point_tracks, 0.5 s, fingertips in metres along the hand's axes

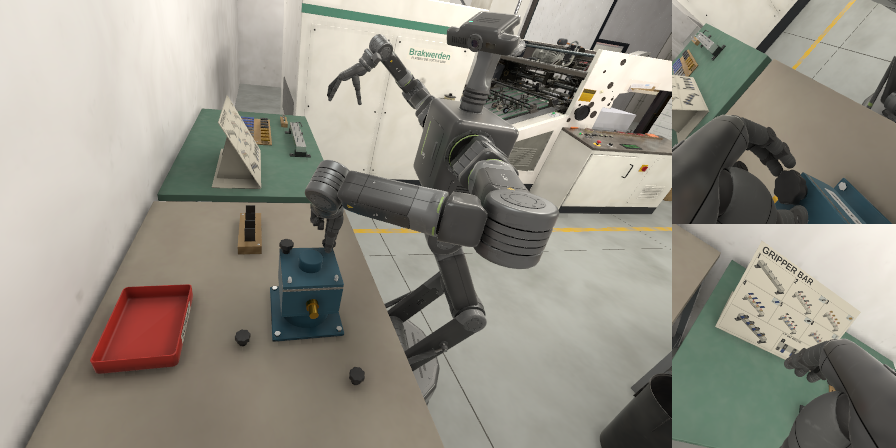R 35 -488 1267, -13 83 54, -99 -12 -5, 96, tips 15 -12 123, 21 106 124, 4 106 125, -13 107 122, -28 104 102. L -15 40 774, -13 83 53, -9 53 -84, 36, tips 15 -21 125, 24 -72 126, 7 -72 125, -10 -40 66, -21 -39 59. Base. Camera 641, 13 -83 -54
0: (348.7, 65.5, 1.202)
1: (358.6, 101.0, 1.270)
2: (329.4, 96.8, 1.264)
3 thumb: (0.015, -0.012, 0.123)
4 index: (0.021, 0.106, 0.124)
5 middle: (0.004, 0.106, 0.125)
6 ring: (-0.013, 0.107, 0.122)
7 little: (-0.028, 0.104, 0.102)
10: (335.5, 195.9, 0.710)
11: (327.6, 246.7, 0.750)
12: (330.0, 233.3, 0.798)
13 thumb: (0.015, -0.021, 0.125)
14 index: (0.024, -0.072, 0.126)
15 middle: (0.007, -0.072, 0.125)
16 ring: (-0.010, -0.040, 0.066)
17 little: (-0.021, -0.039, 0.059)
base: (0.000, 0.000, 0.000)

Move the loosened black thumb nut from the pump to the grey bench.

0: (348.3, 65.6, 1.203)
1: (358.3, 101.1, 1.271)
2: (329.1, 96.9, 1.265)
10: (335.0, 196.2, 0.711)
11: (317.4, 240.5, 0.768)
12: (339.0, 238.9, 0.785)
13 thumb: (0.015, -0.023, 0.125)
14 index: (0.024, -0.071, 0.126)
16 ring: (-0.010, -0.039, 0.066)
